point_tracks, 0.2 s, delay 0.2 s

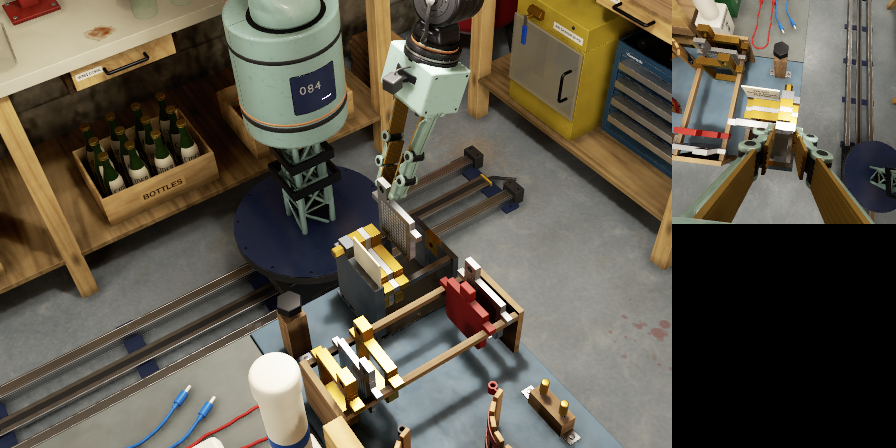R 101 -77 1392, -21 80 57, -51 -58 63, 29. Base. Camera 1227, -8 -69 -72
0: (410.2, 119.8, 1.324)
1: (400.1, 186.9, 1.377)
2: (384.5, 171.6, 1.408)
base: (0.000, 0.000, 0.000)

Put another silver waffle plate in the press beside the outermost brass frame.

0: (406.5, 126.8, 1.331)
1: (394.9, 191.7, 1.387)
2: (383.1, 180.1, 1.411)
